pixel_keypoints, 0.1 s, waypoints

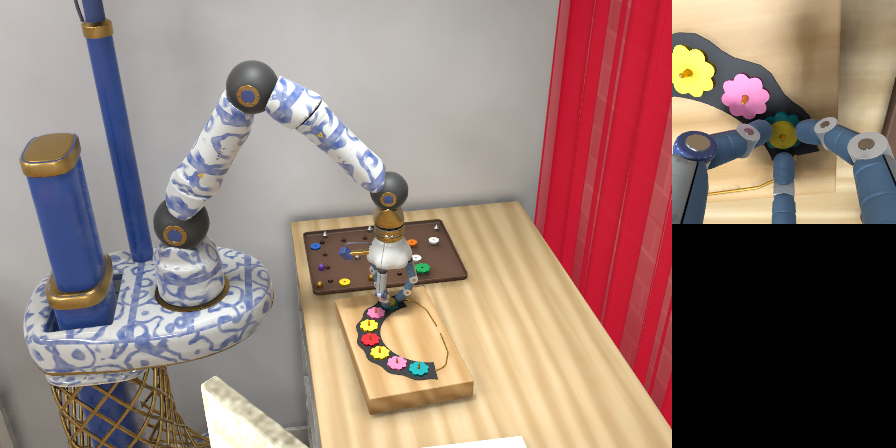R 113 150 1606, 4 85 52, 42 -49 77, 23, tips 0 -19 147, 17 10 147, -17 10 147. Base. Camera 1871, -4 -86 -52

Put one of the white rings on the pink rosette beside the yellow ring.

R552529497548609496557590499t500500500i500500500m500500500 B500500500
